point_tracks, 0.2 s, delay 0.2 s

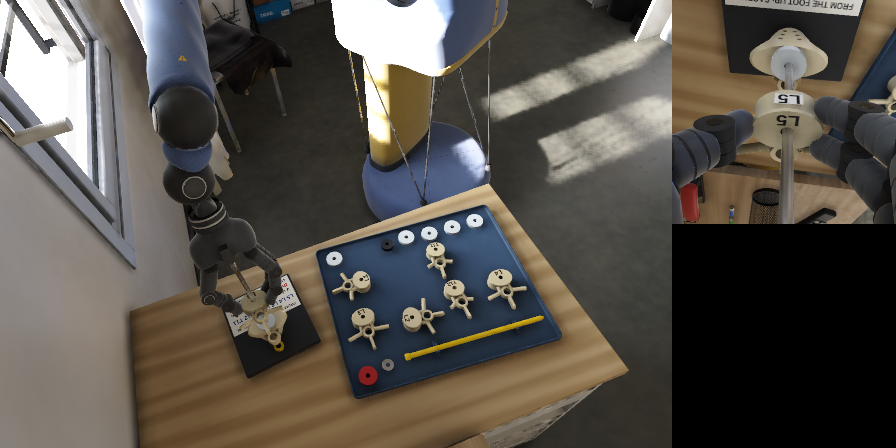R -158 139 848, 26 78 56, 89 -42 18, 40, tips 0 -32 176, 15 30 178, -15 30 178. Base. Camera 935, -11 -58 -81
0: (225.0, 248.9, 0.780)
1: (235.3, 304.7, 0.842)
2: (265.0, 290.1, 0.853)
3: (0.000, -0.032, 0.176)
4: (0.015, 0.030, 0.178)
5: (-0.015, 0.030, 0.178)
base: (0.000, 0.000, 0.000)

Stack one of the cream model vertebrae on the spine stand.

0: (235.6, 267.1, 0.831)
1: (247.9, 316.8, 0.894)
2: (269.0, 306.3, 0.903)
3: (0.000, -0.017, 0.172)
4: (0.015, 0.018, 0.175)
5: (-0.015, 0.018, 0.175)
